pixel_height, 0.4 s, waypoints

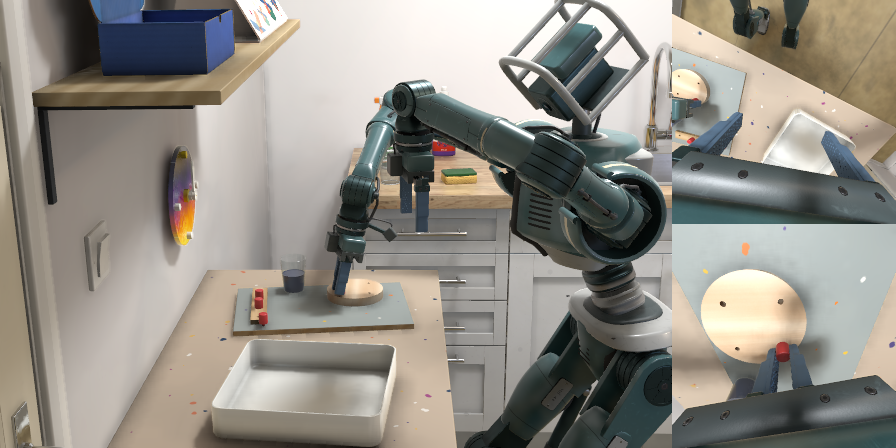R -9 719 1920, -21 98 -5, 20 0 -98, 16. L 127 488 1655, 0 100 0, 15 0 -99, 110. Base. Camera 766, -1 29 96, 100 2 0

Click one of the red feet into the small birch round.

R337290036500500499484 L412215277 B500500500
